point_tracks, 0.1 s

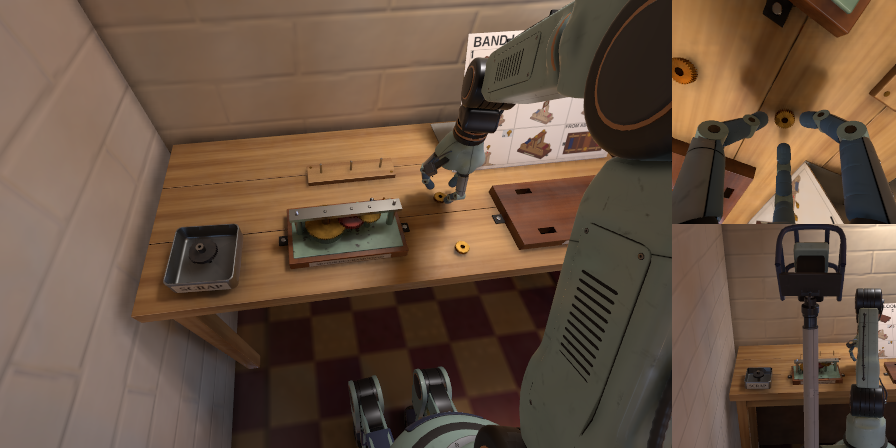R 246 -82 689, 0 55 83, -12 -83 55, 42, tips 0 -29 147, 25 14 147, -25 14 146. Base. Camera 575, 0 -56 -83
0: (461.8, 146.7, 0.589)
1: (447.7, 197.6, 0.672)
2: (439.1, 176.8, 0.706)
3: (0.000, -0.029, 0.147)
4: (0.025, 0.014, 0.147)
5: (-0.025, 0.014, 0.146)
base: (0.000, 0.000, 0.000)

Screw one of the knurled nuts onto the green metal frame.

0: (461.4, 147.9, 0.592)
1: (447.4, 198.4, 0.675)
2: (438.9, 177.7, 0.709)
4: (0.025, 0.015, 0.147)
5: (-0.025, 0.014, 0.147)
